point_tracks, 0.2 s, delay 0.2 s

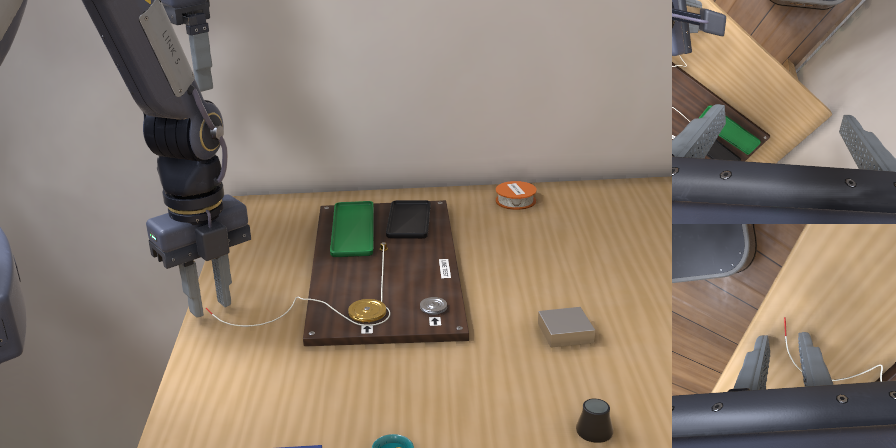R -155 93 1071, 7 90 44, 83 -30 48, 27. L -201 -199 1142, 6 90 44, -57 -33 75, 110. Camera 568, -7 -90 -44
0: (195.4, 211.0, 1.018)
1: (191.3, 305.8, 1.060)
2: (225.6, 292.8, 1.083)
10: (167.8, -23.2, 1.089)
11: (160.3, 61.1, 1.190)
12: (204.4, 80.6, 1.093)

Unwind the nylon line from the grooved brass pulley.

0: (196.4, 216.4, 1.023)
1: (194.4, 309.8, 1.066)
2: (224.1, 298.4, 1.086)
10: (167.6, -23.2, 1.089)
11: (160.3, 61.1, 1.190)
12: (204.4, 80.6, 1.093)
